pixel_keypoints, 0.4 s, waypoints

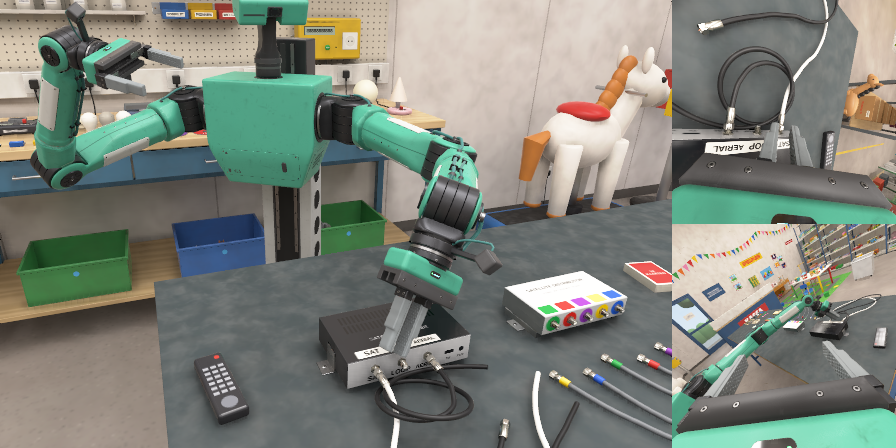R -331 -278 922, 94 30 -18, -34 63 -70, 110. L 81 164 675, -38 91 -12, -78 -39 -49, 16. Camera 492, 1 -92 -40

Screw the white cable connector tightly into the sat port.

R268255500342257499301301499 L563479494532608479584612504
